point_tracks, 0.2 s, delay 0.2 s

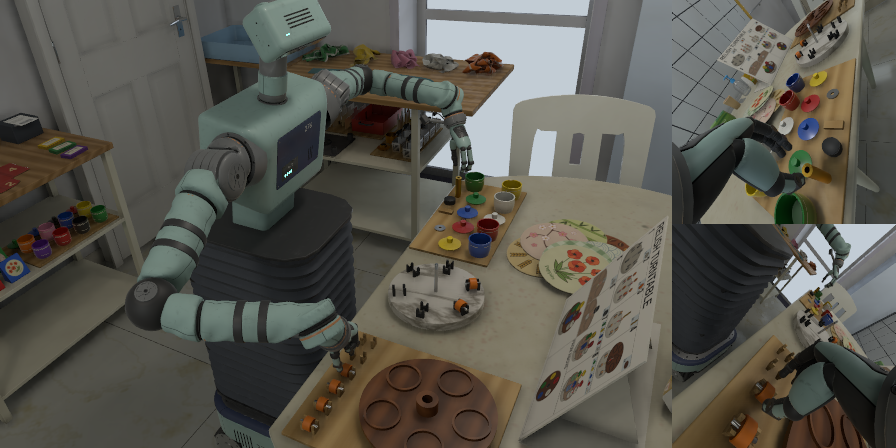R 19 265 1142, 7 84 53, 50 -49 71, 21, tips 12 16 105, 12 63 106, 5 36 62. L 359 -169 1680, 7 84 53, -39 -47 79, 32, tips 13 -18 104, 20 -62 105, 5 -62 105. Base. Camera 1637, -7 -84 -53
0: (340.6, 311.1, 1.078)
1: (339.4, 364.5, 1.127)
2: (349.6, 350.8, 1.157)
3: (0.012, 0.016, 0.105)
4: (0.012, 0.063, 0.106)
5: (0.005, 0.036, 0.062)
10: (460.8, 126.2, 1.616)
11: (453.9, 161.4, 1.701)
12: (463.9, 168.3, 1.660)
13: (0.013, -0.018, 0.104)
14: (0.020, -0.062, 0.105)
15: (0.005, -0.062, 0.105)
base: (0.000, 0.000, 0.000)

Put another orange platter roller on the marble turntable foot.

0: (342.1, 319.6, 1.089)
1: (340.7, 372.3, 1.138)
2: (350.9, 358.4, 1.168)
5: (0.005, 0.036, 0.061)
10: (460.7, 126.2, 1.617)
11: (453.8, 161.4, 1.701)
12: (463.9, 168.3, 1.660)
14: (0.020, -0.061, 0.105)
